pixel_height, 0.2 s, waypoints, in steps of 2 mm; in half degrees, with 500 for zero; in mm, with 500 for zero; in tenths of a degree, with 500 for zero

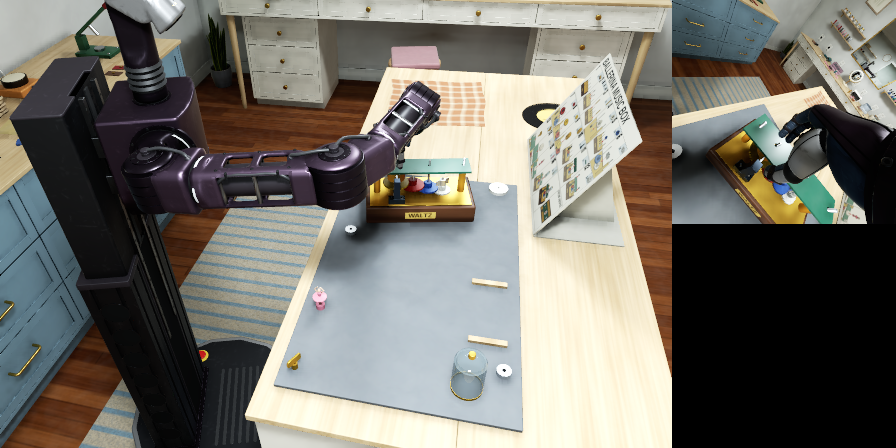R 103 650 1009, 1 100 0, -20 0 98, 42, tips 13 12 105, 18 66 106, 4 67 105, -11 66 102, -23 68 92. Base. Camera 1704, -3 64 77, 100 5 0

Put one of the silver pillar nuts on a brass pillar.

R378163525500482501501t500502500i500500500m499501500r500498500l500498500 B500500500
